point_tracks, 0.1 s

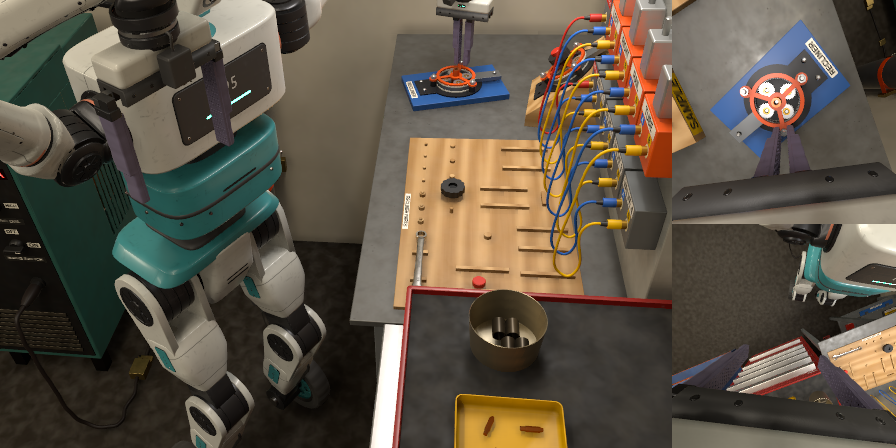R -187 -77 866, 7 75 66, 63 -55 55, 128. L 319 -418 1791, 7 74 66, -89 -25 37, 12. Base. Camera 954, -7 -75 -66
0: (159.6, 73.4, 0.787)
1: (134.5, 191.8, 0.825)
2: (225.6, 131.6, 0.907)
10: (463.4, 13.1, 1.712)
11: (455.0, 56.8, 1.797)
12: (467.2, 58.8, 1.785)
base: (0.000, 0.000, 0.000)

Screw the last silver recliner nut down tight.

0: (159.5, 73.8, 0.787)
1: (134.6, 192.2, 0.825)
2: (225.6, 132.0, 0.907)
10: (463.9, 13.2, 1.711)
11: (458.3, 56.3, 1.798)
12: (463.8, 59.2, 1.785)
